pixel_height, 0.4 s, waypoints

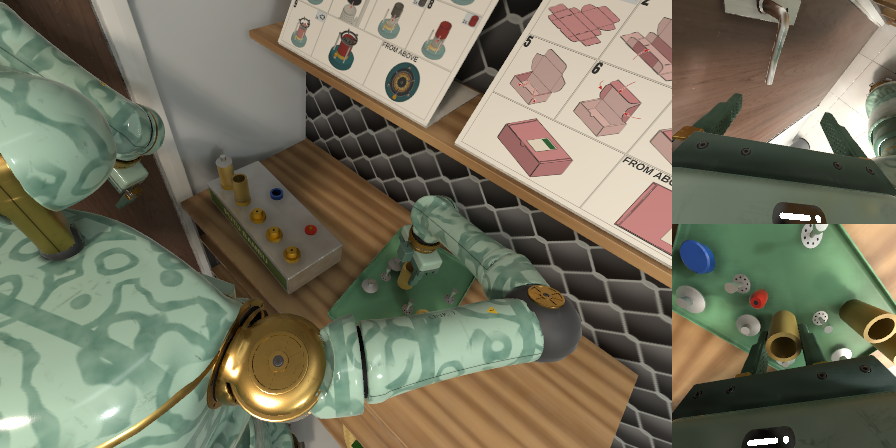R 230 700 449, -1 100 -1, 26 0 -97, 39. L -420 489 502, -63 74 24, 60 65 -47, 110. Base. Camera 772, 6 76 64, 100 -8 0

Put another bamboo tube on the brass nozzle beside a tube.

R385259131500491500490 L100176283 B500500500
